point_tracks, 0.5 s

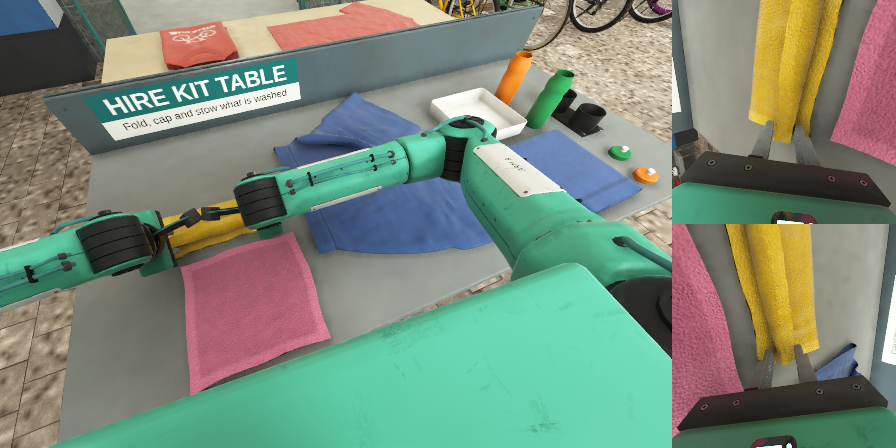R -166 -25 651, -22 4 97, -32 -95 -3, 30. L -358 40 602, -22 5 97, 31 95 2, 30. Base. Camera 548, 0 -58 -82
0: (262.0, 207.2, 0.534)
1: (267.2, 222.4, 0.651)
2: (260.2, 202.2, 0.650)
10: (144.2, 242.1, 0.486)
11: (172.8, 252.3, 0.603)
12: (165.3, 230.5, 0.602)
base: (0.000, 0.000, 0.000)

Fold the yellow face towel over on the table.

0: (256.8, 195.9, 0.534)
1: (265.9, 221.0, 0.648)
2: (257.4, 196.8, 0.653)
10: (141.0, 230.5, 0.487)
11: (172.6, 251.7, 0.600)
12: (164.7, 225.3, 0.606)
